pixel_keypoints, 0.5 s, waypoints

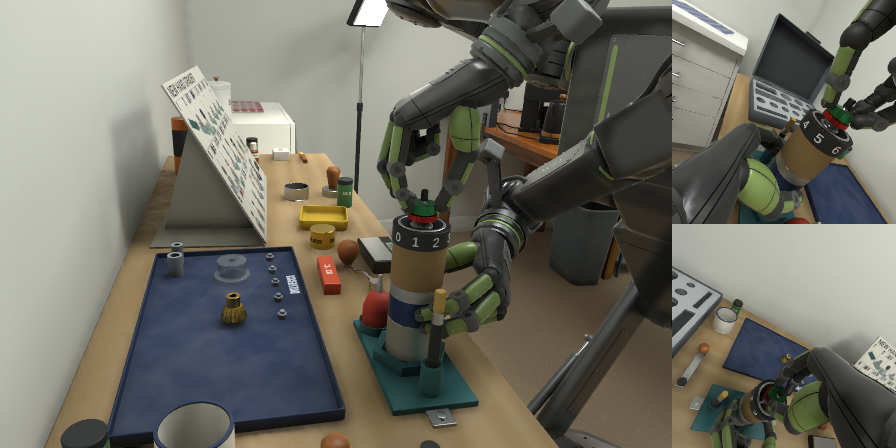R 89 -27 525, -4 94 34, -100 -6 4, 16, tips 21 31 124, 24 64 126, 5 60 124, -10 43 56, -22 42 51. L 88 87 567, -89 43 -12, -29 -34 89, 47, tips 16 -16 125, 24 -78 126, 7 -78 125, -10 -42 56, -22 -42 51. Base. Camera 350, 3 -94 -35

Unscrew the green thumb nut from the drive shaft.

R600275498598460501577458497t493524491i496484494m501490495r500500500l501499500 L673548503570603492590637516t501470493i498518497m499517496r500500500l501501501 B500500500
